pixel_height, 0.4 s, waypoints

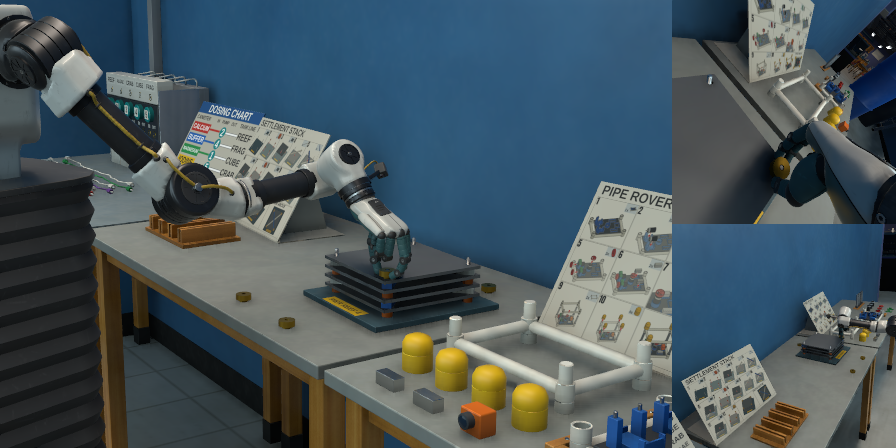R 100 509 1846, 0 100 0, 77 0 -64, 23, tips 13 24 124, 24 61 125, 6 62 125, -10 42 56, -22 42 51. Base. Camera 615, 0 22 98, 100 0 0

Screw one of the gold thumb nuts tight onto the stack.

R388269106500521500485t511531488i497482492m499482491r500500500l500500500 B500500500
